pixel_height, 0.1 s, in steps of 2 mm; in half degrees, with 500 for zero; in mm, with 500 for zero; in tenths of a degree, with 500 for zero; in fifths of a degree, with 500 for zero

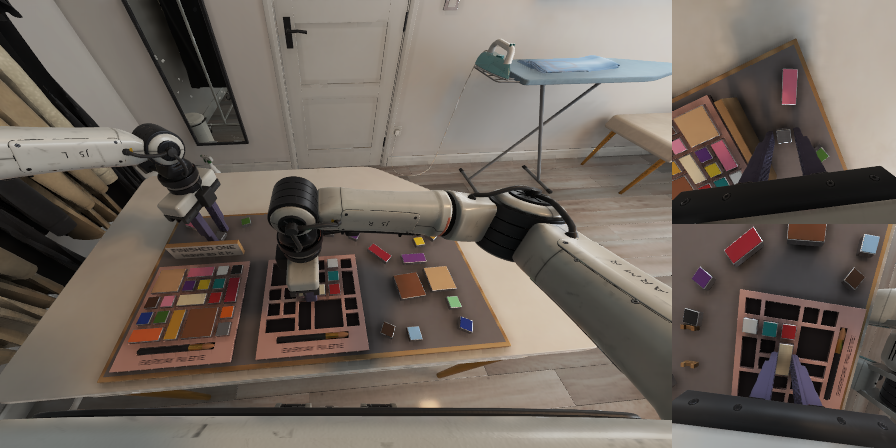R -55 468 207, 0 100 0, 8 0 -100, 24. L -313 473 364, 0 100 0, 20 0 98, 36. Base. Head 0 50. Camera 1303, 0 77 64, 100 0 0

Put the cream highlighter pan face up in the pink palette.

R310288417500500500515 L217233415500500500482 B500500500
